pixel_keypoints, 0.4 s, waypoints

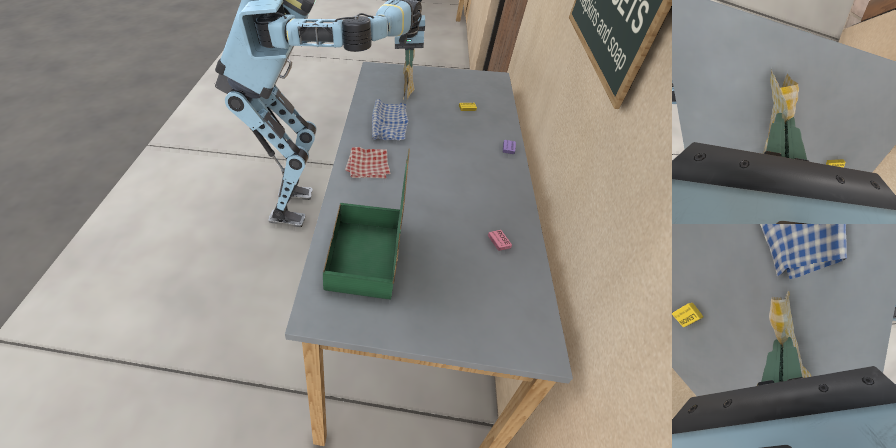R 298 -649 1802, 11 70 70, -98 -5 21, 2. L 325 -763 1914, 11 71 70, 98 4 -20, 2. Base. Camera 973, 0 -70 -71

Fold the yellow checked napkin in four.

R563223512568266510565266509 L565199511569241510567241509 B500500500
